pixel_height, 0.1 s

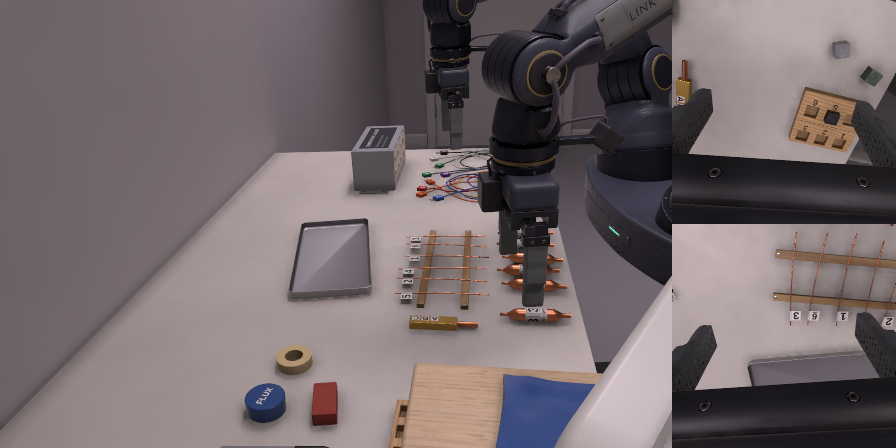R 182 308 1067, 0 100 0, -5 0 -100, 110. L 178 340 608, 0 100 0, -5 0 -100, 110. Camera 517, -4 40 92, 100 9 0

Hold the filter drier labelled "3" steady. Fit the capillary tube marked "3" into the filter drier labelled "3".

R451143187500500500500 L518284155
